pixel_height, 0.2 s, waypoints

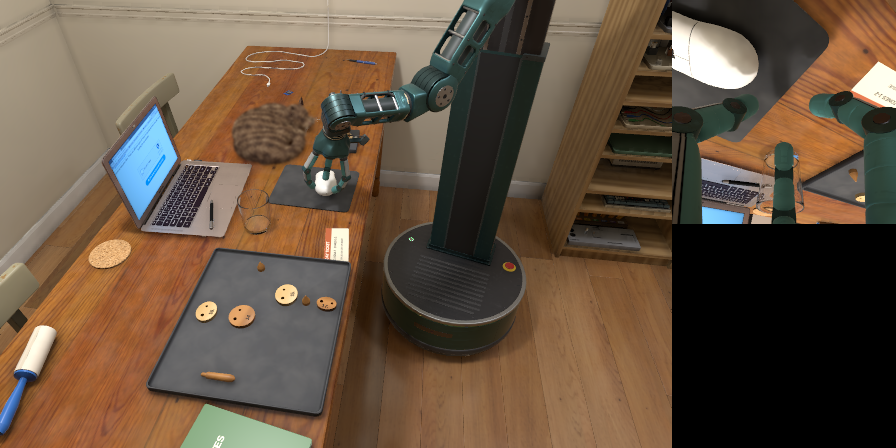R -45 742 998, -20 98 -7, -9 -9 -99, 50, tips 0 -33 153, 29 17 153, -29 17 153. Base. Camera 827, -1 67 75, 100 2 0

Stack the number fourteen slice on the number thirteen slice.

R324181085500500500501t500500500i500500500m500500500 B502500500
